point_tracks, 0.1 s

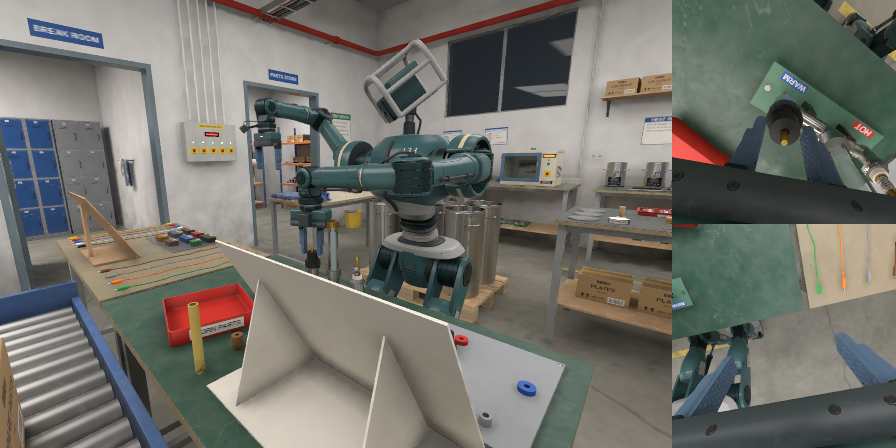R -250 -214 1199, 2 98 20, -72 -13 68, 110. L -69 75 931, 2 98 21, 92 7 -40, 39. Base. Camera 395, -2 -98 -20
0: (265.8, 131.9, 1.174)
1: (278.2, 165.5, 1.155)
2: (258.1, 165.2, 1.243)
10: (309.7, 208.1, 0.905)
11: (320.3, 250.2, 0.919)
12: (302.1, 248.1, 0.942)
base: (0.000, 0.000, 0.000)

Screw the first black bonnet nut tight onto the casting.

0: (265.9, 131.9, 1.174)
1: (278.2, 165.5, 1.154)
2: (258.1, 165.2, 1.243)
10: (310.0, 208.1, 0.905)
11: (321.4, 248.7, 0.933)
12: (300.9, 249.5, 0.928)
